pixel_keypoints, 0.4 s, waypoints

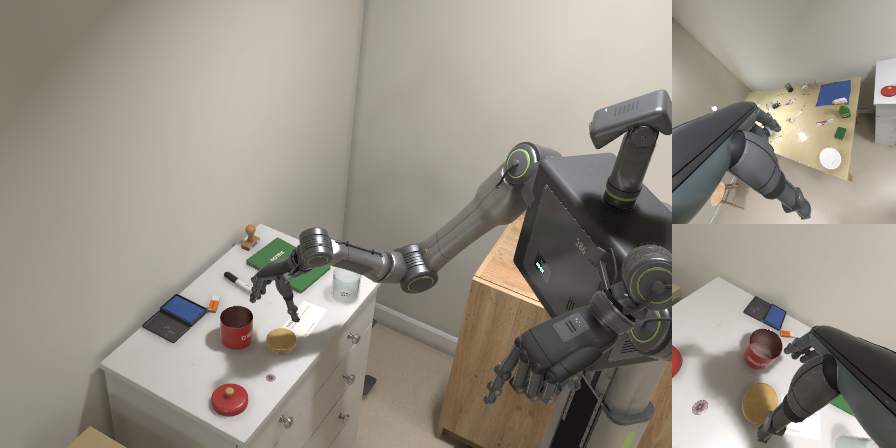R -158 212 2001, -4 86 51, -80 -33 50, 114, tips 18 -13 147, 25 124 148, 5 125 149, -15 125 145, -33 123 122. L 291 244 1149, -7 79 60, 96 -10 25, 83, tips 18 13 147, 18 -124 147, 7 -52 88, -12 -47 79, -25 -47 71. Camera 1521, 7 -79 -60

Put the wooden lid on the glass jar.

R444593503461663508425625508i500500500r500500500 L714658500726736500662753499t500500500i501500500m500500501r500500500l500500500
